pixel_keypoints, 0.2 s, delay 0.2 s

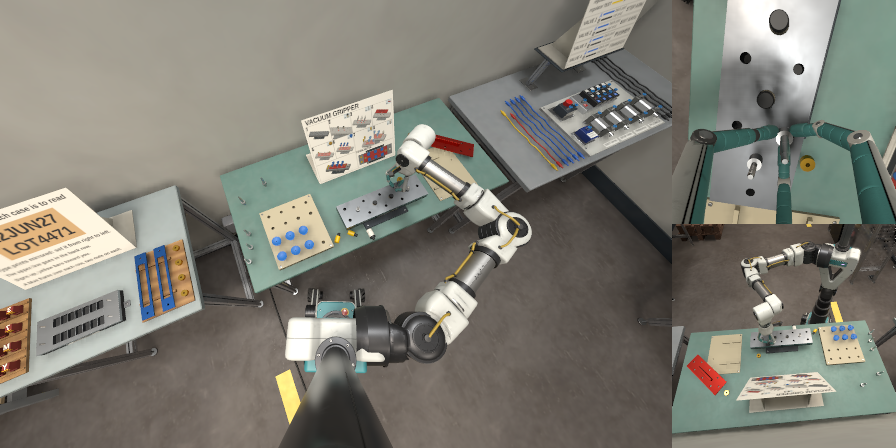R 267 -165 993, 0 35 94, -9 -93 35, 15, tips 0 -14 199, 13 7 199, -12 7 199. Base. Camera 957, 0 -36 -93

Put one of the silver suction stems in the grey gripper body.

R567420500560450497558436502t500496500i502501500m497502500 B500500500
